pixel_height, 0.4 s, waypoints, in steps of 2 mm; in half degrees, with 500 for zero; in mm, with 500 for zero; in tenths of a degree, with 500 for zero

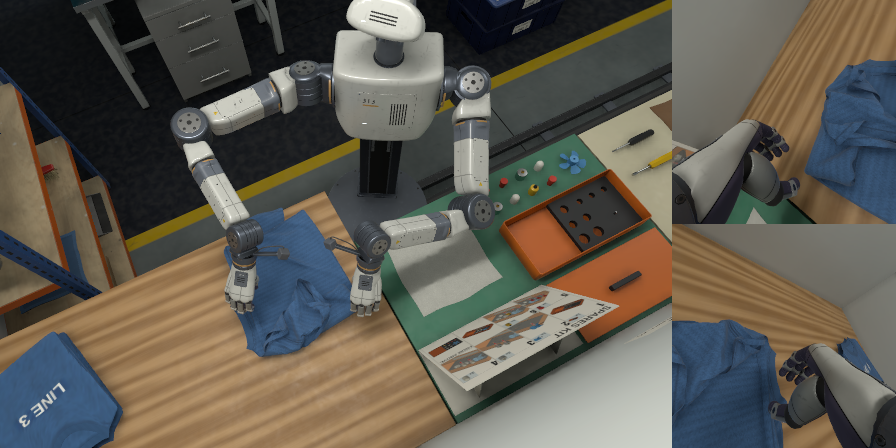R -285 1288 383, -4 100 5, -20 4 -98, 39, tips 15 20 125, 21 74 125, 4 74 126, -13 75 122, -28 77 109. L 11 1275 375, 0 100 10, 16 -10 98, 40, tips 15 -19 124, 21 -74 125, 4 -75 125, -12 -75 122, -28 -77 109. Base. Camera 2201, -4 91 42, 100 4 0

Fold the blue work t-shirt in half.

R271341442514447496500t500500500i500500500r500500500l500500500 L353303444508469498501t500500500i500500500m500500499r500500500l500500500 B500500500
